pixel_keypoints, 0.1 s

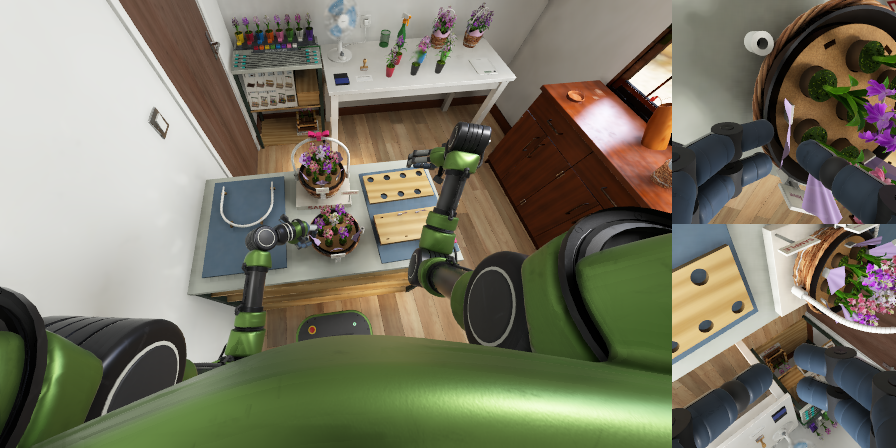R 273 -211 784, -51 -7 86, -83 -21 -51, 14, tips 0 -16 145, 12 15 147, -12 15 146. L -98 54 850, 29 25 92, 75 -66 -6, 14, tips 0 16 145, 12 -15 147, -12 -14 146. Base. Camera 963, 0 -45 -89

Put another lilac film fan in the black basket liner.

R602425551579433550571423549t500500500i500500500m500500500 L449507484467509490459523487t500500500i500500500m500500500 B500500500
